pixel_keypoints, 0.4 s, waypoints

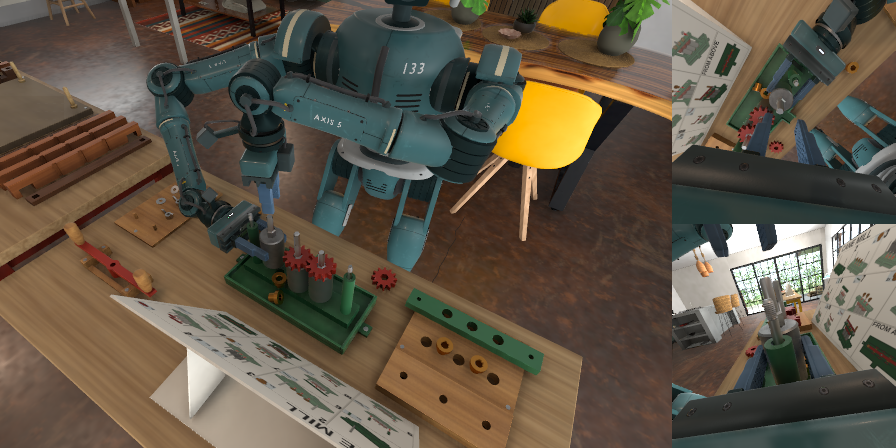R -130 44 738, 85 42 -33, -53 59 -61, 47. L -117 -44 656, -3 70 71, 12 -71 70, 32. Base. Camera 1475, 5 -70 -72

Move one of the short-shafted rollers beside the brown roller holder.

R391493499445517494427542502 L423392513434460511427490512 B500500500
